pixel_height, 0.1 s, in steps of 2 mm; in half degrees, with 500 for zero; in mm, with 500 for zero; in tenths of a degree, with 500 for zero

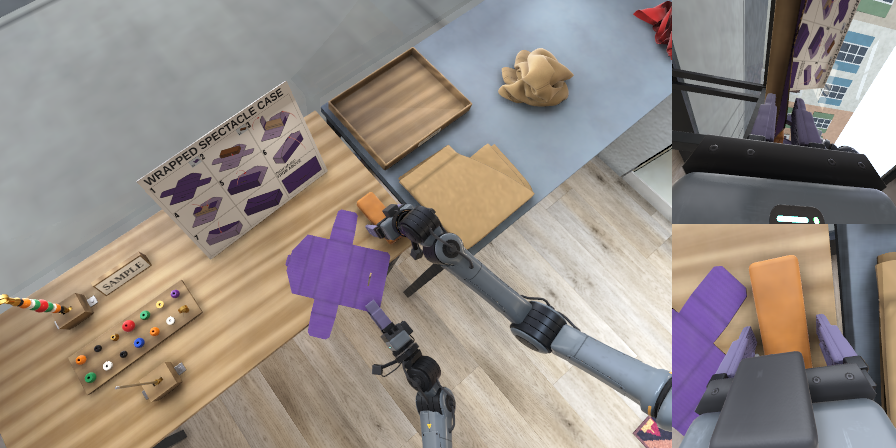R 133 1033 362, -29 88 37, 78 0 62, 83. L 94 1052 121, -61 0 79, 0 -100 0, 24. Base. Camera 1872, 0 95 32, 100 0 0

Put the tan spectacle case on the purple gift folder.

R382219419500500500465 L371306410500500500476 B500500500
